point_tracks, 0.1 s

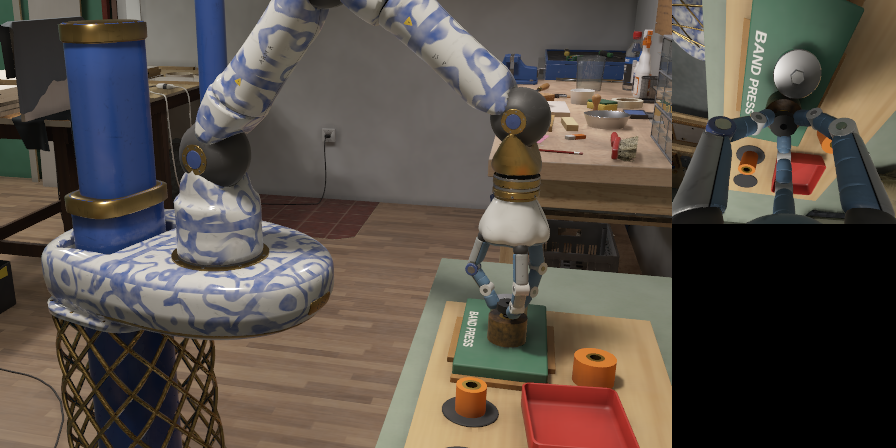R 235 106 1007, 2 95 30, 88 13 -46, 25, tips 0 -21 146, 17 11 146, -17 10 146. Base. Camera 502, 0 -95 -31
0: (513.4, 216.5, 0.971)
1: (492.2, 298.3, 1.017)
2: (524.8, 304.2, 0.997)
3: (0.000, -0.021, 0.146)
4: (0.017, 0.011, 0.146)
5: (-0.017, 0.010, 0.146)
base: (0.000, 0.000, 0.000)

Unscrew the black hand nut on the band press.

0: (513.2, 216.0, 0.971)
1: (496.4, 300.7, 1.007)
2: (518.5, 300.5, 1.007)
3: (0.000, -0.009, 0.141)
4: (0.003, -0.001, 0.137)
5: (-0.002, 0.001, 0.138)
